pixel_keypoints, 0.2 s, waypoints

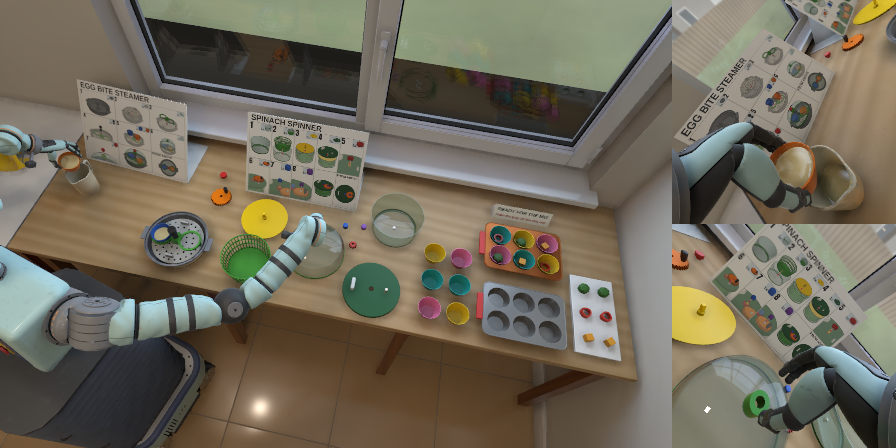R -68 26 1398, -4 51 86, 19 -84 51, 48, tips 13 9 105, 18 70 106, 3 69 105. L -916 -215 1491, -3 51 86, -66 63 -40, 59, tips 12 -6 105, 17 -81 107, 3 -76 105. Base. Camera 1354, 3 -51 -86

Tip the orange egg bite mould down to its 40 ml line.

R478481500476526498480496502t500500500i500500500m500500500 L212366503222410505239394501t500493500i500501501m501505499 B500500500
